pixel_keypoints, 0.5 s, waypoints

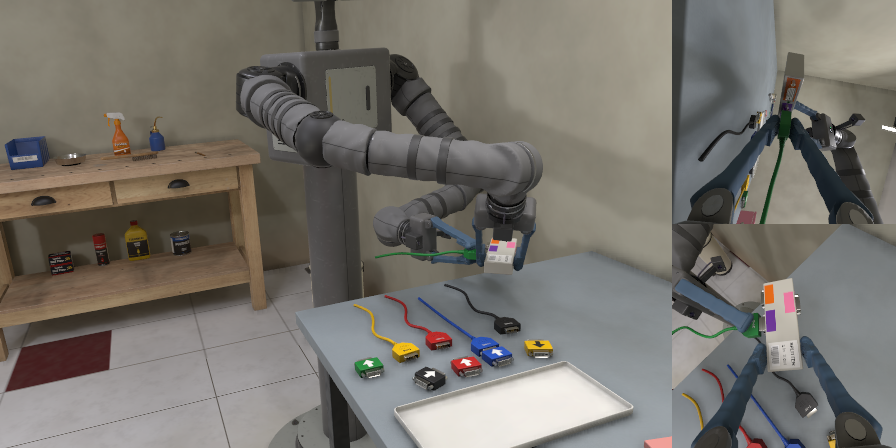R 315 66 1078, 16 61 77, 96 9 -28, 51. L 277 57 1156, 57 20 -79, -6 -96 -29, 14. Camera 492, -6 -96 -29

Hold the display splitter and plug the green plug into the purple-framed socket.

R665492502641546501674551507 L597520495638534497638547494
